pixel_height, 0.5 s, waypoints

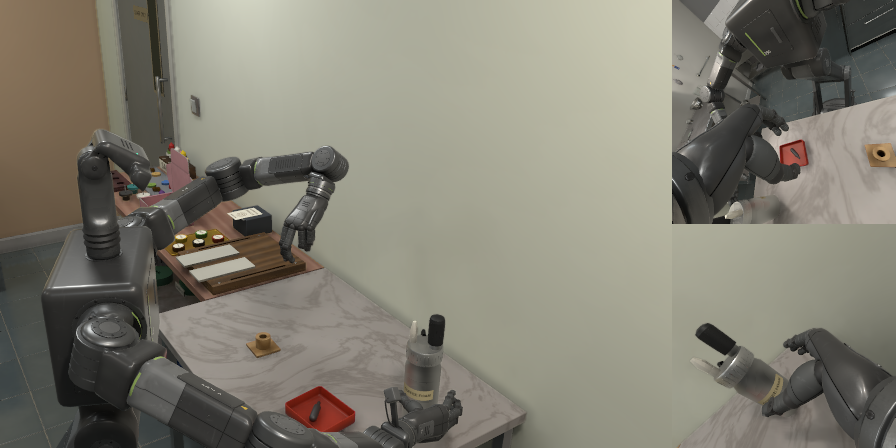R 217 885 1158, 5 17 98, 100 0 -5, 96, tips 15 -10 123, 21 102 126, 4 104 125, -13 104 121, -28 103 103. L -74 671 1417, 0 100 0, 56 0 83, 56, tips 15 -11 124, 23 -82 126, 6 -83 125, -10 -40 66, -21 -39 60. Base. Camera 1021, 1 39 92, 100 -2 0

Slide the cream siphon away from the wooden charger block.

done
